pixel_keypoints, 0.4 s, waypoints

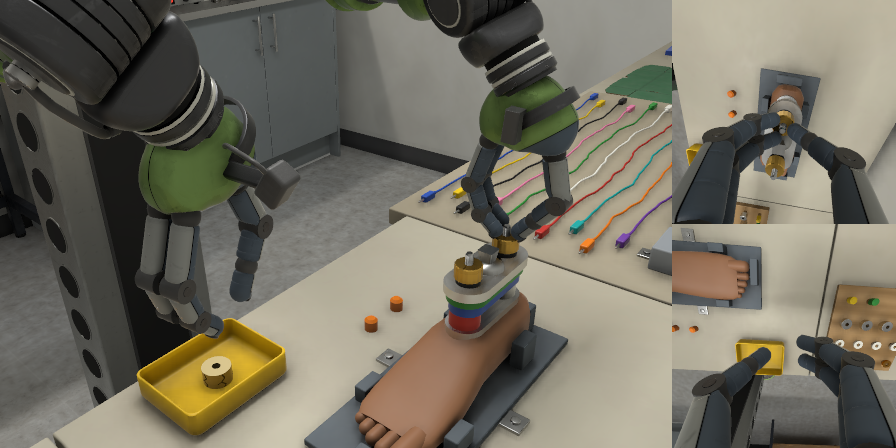R -89 57 482, 4 89 46, -54 41 -74, 28, tips 0 -23 146, 12 22 147, -12 23 146. L 178 -1 644, -2 86 50, 79 32 -53, 6, tips 0 12 144, 12 -13 145, -12 -9 145. Base. Camera 464, -4 -88 -47

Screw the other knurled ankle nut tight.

R364393498403591495365633502t500500499i500500500m500499500 L688326498687503488656484504t500505501i500497501m500493502 B500500500
